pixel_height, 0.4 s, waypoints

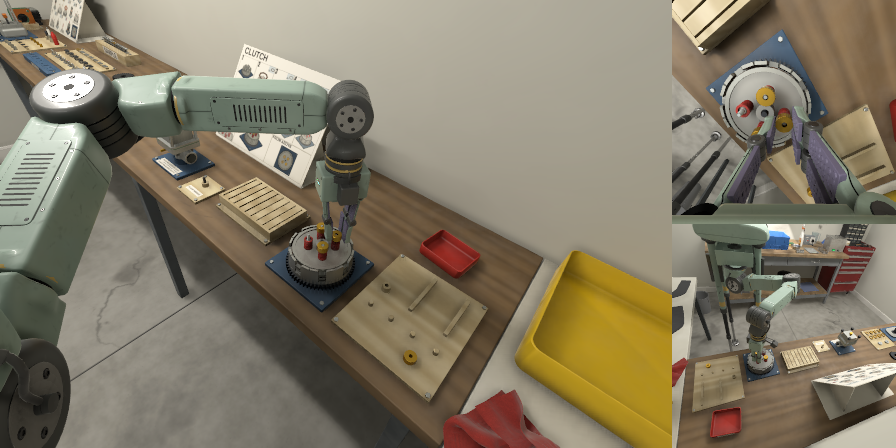R 37 439 479, 1 100 0, 97 -1 26, 20. Base. Camera 547, 5 66 75, 100 -8 0

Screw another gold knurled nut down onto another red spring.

R336229108501612500496 B500500500
